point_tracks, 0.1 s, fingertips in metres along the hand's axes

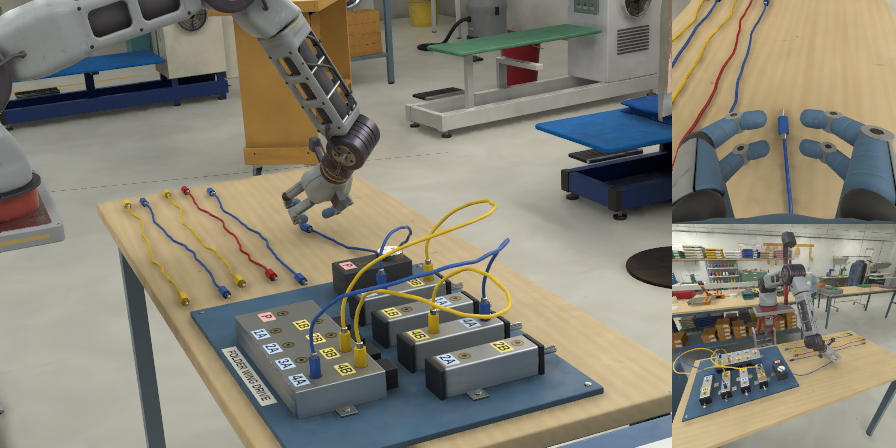R -51 -26 2081, -32 47 82, 86 -21 46, 32, tips 18 -24 131, 18 24 130, -18 24 131, -18 -24 130. Base. Camera 661, -7 -95 -31
0: (328.4, 178.6, 1.983)
1: (297.0, 212.6, 2.069)
2: (320.4, 207.2, 2.093)
3 thumb: (0.018, -0.024, 0.131)
4 index: (0.018, 0.024, 0.130)
5 middle: (-0.018, 0.024, 0.131)
6 ring: (-0.018, -0.024, 0.130)
base: (0.000, 0.000, 0.000)

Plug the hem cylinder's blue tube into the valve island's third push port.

0: (328.1, 181.1, 1.988)
1: (297.3, 215.1, 2.074)
2: (319.0, 209.8, 2.097)
3 thumb: (0.018, -0.022, 0.131)
4 index: (0.018, 0.021, 0.130)
5 middle: (-0.018, 0.021, 0.131)
6 ring: (-0.018, -0.021, 0.130)
